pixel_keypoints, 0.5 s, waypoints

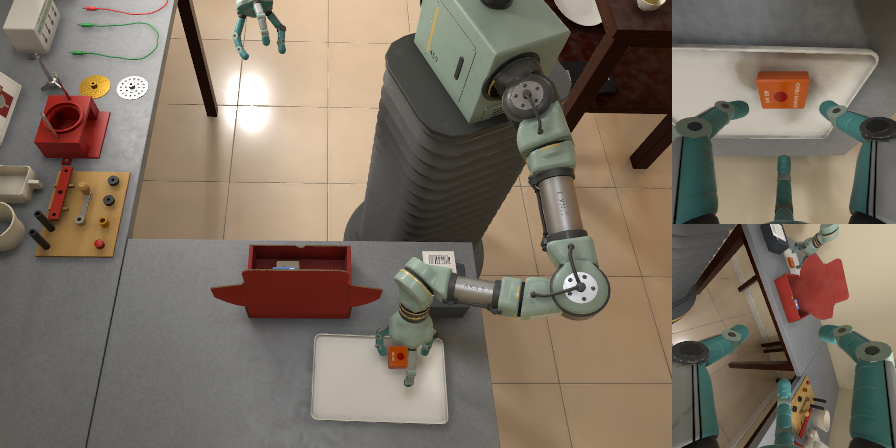R -175 -430 1317, 22 97 2, -73 18 -66, 89, tips 0 -53 147, 45 26 147, -45 26 147. L 151 297 1179, -3 79 61, 86 -29 42, 89, tips 0 53 146, 45 -26 147, -46 -26 147. Base. Camera 1236, 4 -47 -88

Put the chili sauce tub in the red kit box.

R417164500446237502408234498t500500500i501501500m499501500 L572653525586692524544722523t500500501i501500500m500500500 B500500500
